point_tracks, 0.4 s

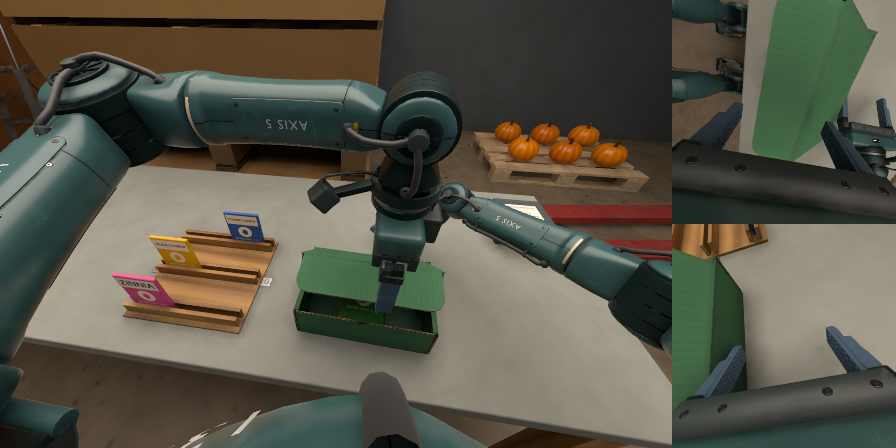R 93 48 633, -70 45 55, 17 -65 74, 102. L 69 62 364, 0 72 70, 17 -69 70, 100. Base. Head 9 41. Camera 490, 0 -75 -66
0: (416.6, 220.3, 0.567)
1: (371.7, 261.7, 0.588)
2: (374.9, 226.4, 0.678)
10: (399.8, 200.9, 0.280)
11: (386.2, 236.4, 0.406)
12: (383.0, 306.7, 0.322)
base: (0.000, 0.000, 0.000)
head: (0.151, 0.720)

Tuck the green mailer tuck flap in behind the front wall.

0: (416.6, 220.3, 0.567)
1: (371.7, 261.7, 0.588)
2: (374.9, 226.4, 0.679)
10: (399.6, 198.4, 0.287)
11: (385.8, 244.1, 0.399)
12: (383.5, 289.9, 0.341)
head: (0.150, 0.718)
